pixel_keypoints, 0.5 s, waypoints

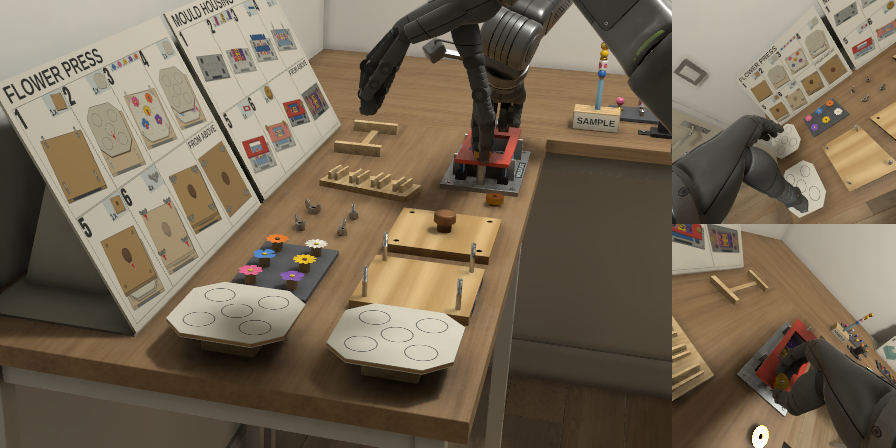R 224 -112 1600, -3 93 37, 9 -37 93, 18, tips 14 31 124, 24 64 125, 6 63 125, -10 43 56, -22 42 51. L 96 -123 1085, -3 93 37, 97 12 -23, 96, tips 15 12 123, 21 -106 124, 4 -106 125, -13 -107 122, -28 -104 102. Base. Camera 1340, 3 -93 -37

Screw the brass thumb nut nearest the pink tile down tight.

R651274500650396498640383501t499496500i501504500m501504500r500500500l500500500 L599150500646330500536315500 B500501500
